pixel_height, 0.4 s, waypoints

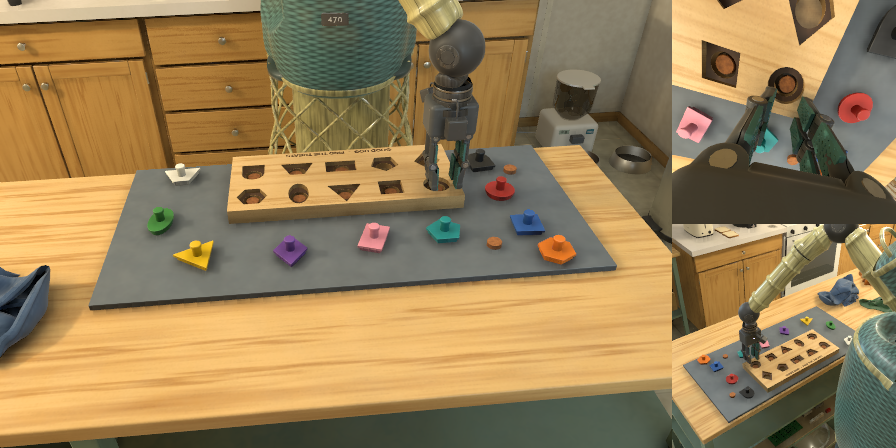R 180 566 899, 0 100 0, 100 0 10, 31. Base. Camera 645, -1 60 80, 100 2 0

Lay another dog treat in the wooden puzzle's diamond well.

R500220079500500500505 B500500500
